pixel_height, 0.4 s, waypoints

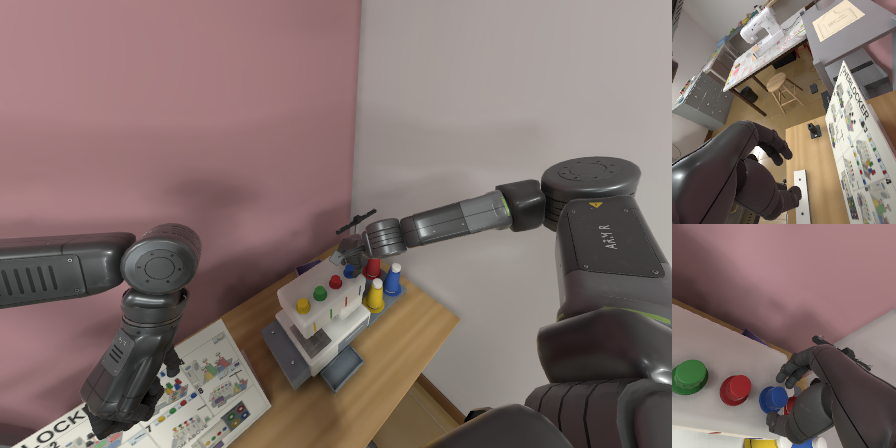R 41 505 412, 0 100 0, -44 0 90, 37, tips 15 21 124, 24 73 125, 6 73 125, -10 40 66, -21 39 60. L -267 397 98, 0 100 0, 49 0 87, 35, tips 16 -22 124, 24 -71 126, 6 -72 125, -10 -40 66, -22 -40 59. Base. Camera 781, 0 64 77, 100 0 0

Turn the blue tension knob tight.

R349266274500493500499t500500500i500501500m500500500r500500500l500500500 L154387383500500500499t500500500i500501500m500500500r500500500l501500499 B500500500
